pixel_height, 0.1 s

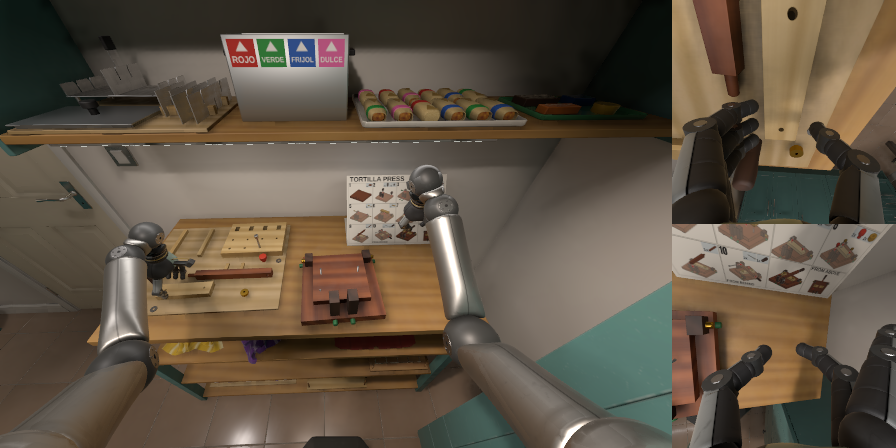R 268 496 557, 21 92 33, 94 -28 17, 27, tips 0 -23 145, 23 101 131, 0 22 147, -23 98 133. L -568 664 439, -19 98 -3, 8 -1 -100, 59, tips 0 39 145, 23 -37 147, 0 -37 147, -23 -37 147. Base. Head 0 41. Camera 726, 0 66 75, 100 0 0

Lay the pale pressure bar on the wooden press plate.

R415224230500500500499t500500500i500502498m500500500r500504496 L171287041501500500495t500496500i500503500m500503500r500504500 B500500500
